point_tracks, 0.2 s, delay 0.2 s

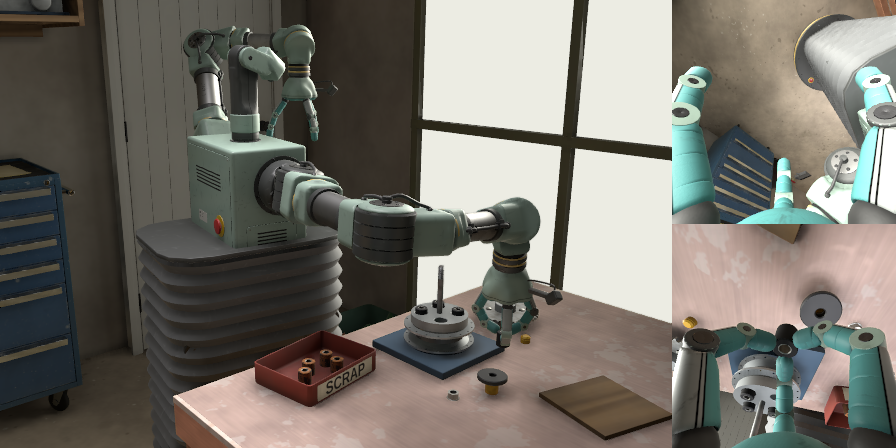R 317 212 1279, 4 91 41, -95 16 -28, 20, tips 0 -17 131, 17 9 132, -15 9 130. L -99 -251 1854, 0 97 26, 51 22 -83, 142, tips 0 82 147, 71 -41 147, -71 -41 147. Base. Camera 636, 0 -97 -26
0: (507.0, 279.2, 1.230)
1: (512.0, 332.8, 1.284)
2: (493.5, 337.2, 1.273)
3: (0.000, -0.017, 0.131)
4: (0.017, 0.009, 0.132)
5: (-0.015, 0.009, 0.130)
10: (298.2, 87.0, 1.823)
11: (313.2, 135.0, 1.787)
12: (285.4, 128.5, 1.921)
13: (0.000, 0.082, 0.147)
14: (0.071, -0.041, 0.147)
15: (-0.071, -0.041, 0.147)
base: (0.000, 0.000, 0.000)

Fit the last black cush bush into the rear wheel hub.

0: (464.2, 253.0, 1.295)
1: (465.9, 305.6, 1.348)
2: (455.1, 308.4, 1.340)
3: (0.000, -0.005, 0.123)
4: (-0.003, -0.001, 0.115)
5: (0.000, -0.002, 0.118)
10: (298.0, 87.0, 1.823)
11: (313.1, 134.9, 1.787)
12: (285.3, 128.4, 1.921)
